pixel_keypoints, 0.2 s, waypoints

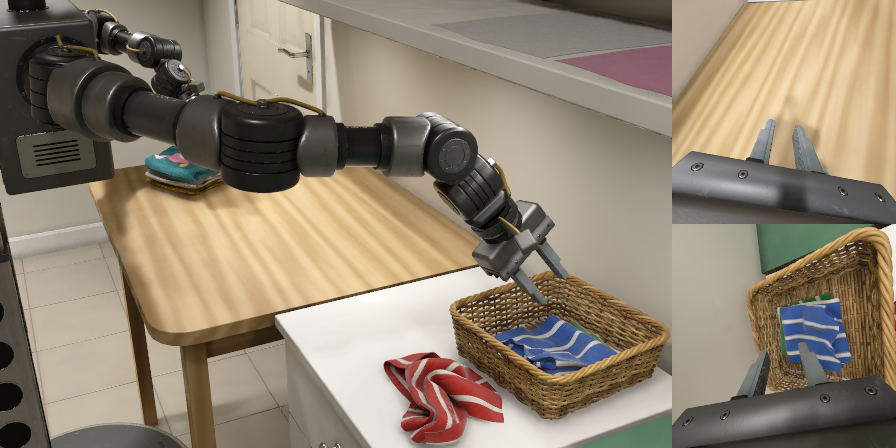R 311 87 1138, 63 68 39, -67 72 -18, 40. L -269 -170 1806, 57 81 -10, -79 52 -32, 26. Camera 691, -2 -91 -40

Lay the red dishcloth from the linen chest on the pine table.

R663505498720565499695610499 L356328500
